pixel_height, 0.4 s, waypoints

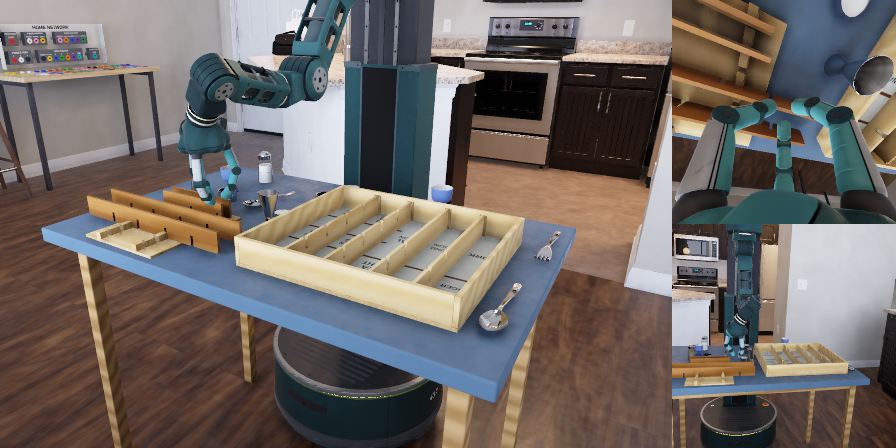R -242 324 998, 10 99 5, 75 -4 -66, 23, tips 0 -19 153, 17 10 153, -17 10 152. Base. Camera 415, 0 36 93, 100 -1 0

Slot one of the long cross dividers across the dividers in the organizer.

R170185089496539512501t500500501i500500500m500500500
